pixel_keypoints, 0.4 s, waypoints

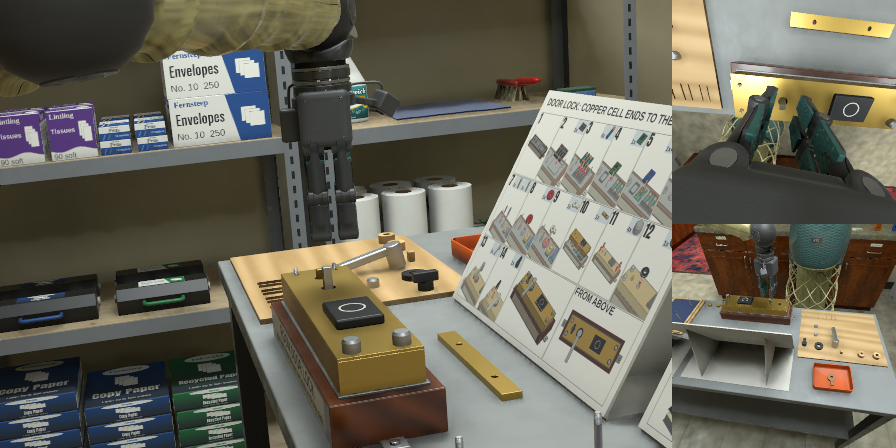R -2 -4 1075, 9 98 20, 2 20 -98, 28. Camera 381, -8 -97 -21

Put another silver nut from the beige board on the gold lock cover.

R487349583485491577506498588
